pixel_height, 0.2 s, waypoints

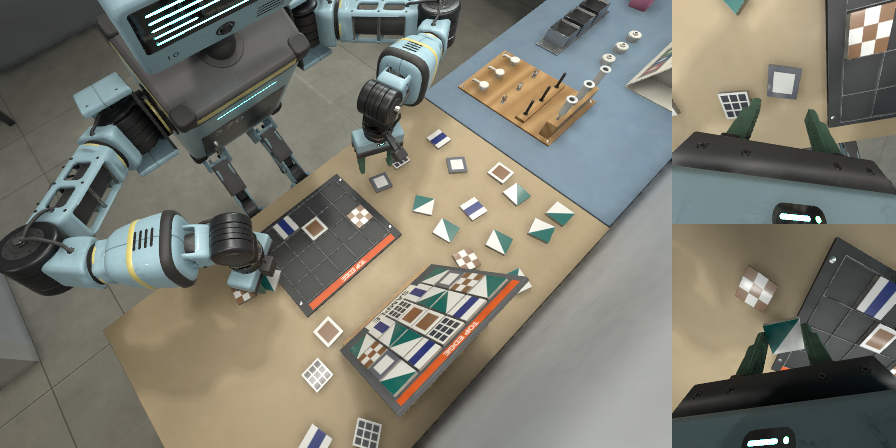R -205 711 216, 0 100 -1, 23 1 97, 47. L 54 719 510, 0 100 -1, -96 0 -28, 62. Base. Camera 774, -6 90 43, 100 7 0

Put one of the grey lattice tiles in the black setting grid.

R263255061501532500495 L390155050501477499500 B500500500
